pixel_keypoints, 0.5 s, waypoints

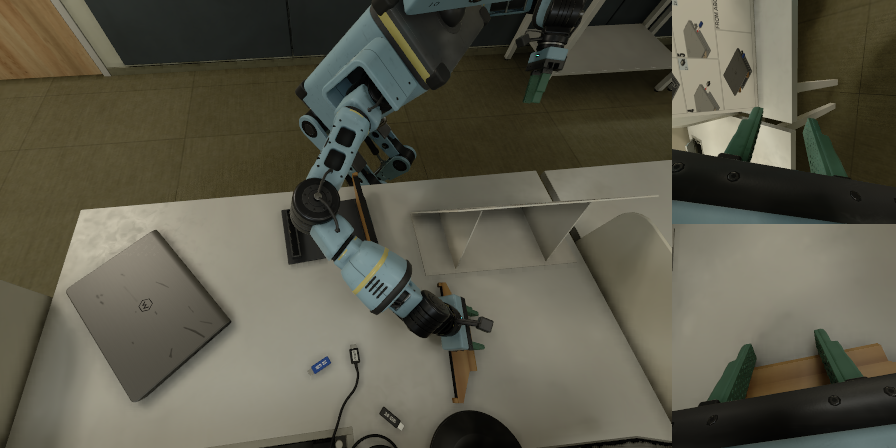R 330 251 732, 74 35 57, -4 87 -48, 65. L 559 -358 880, -14 92 38, 14 -36 92, 45. Base. Camera 774, 2 -48 -88

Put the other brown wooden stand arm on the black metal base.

R587647484607626501616680502 L710241500689312500699312500 B500500500
